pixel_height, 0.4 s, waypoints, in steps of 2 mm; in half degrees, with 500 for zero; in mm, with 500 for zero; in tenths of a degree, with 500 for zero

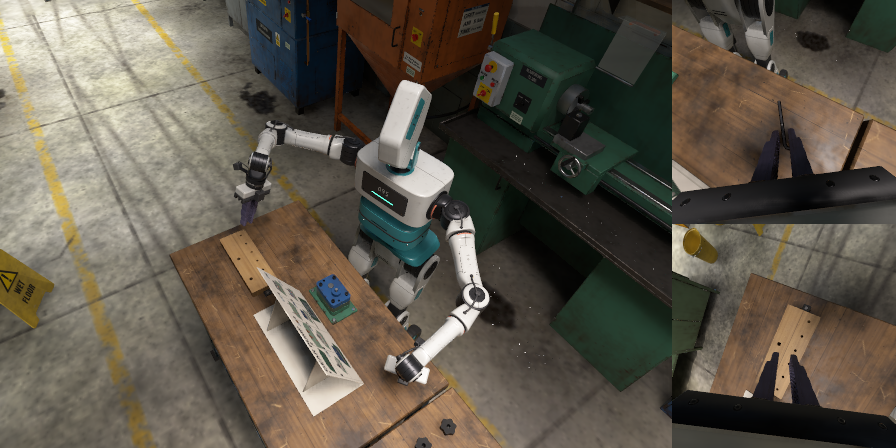R -280 1232 1100, -24 95 -17, 63 29 72, 20. L 285 1415 613, 13 92 37, 94 1 -34, 16. Base. Camera 2310, 3 75 66, 100 -4 0

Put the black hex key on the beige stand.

R246220540 L403369451500500499484 B500500500
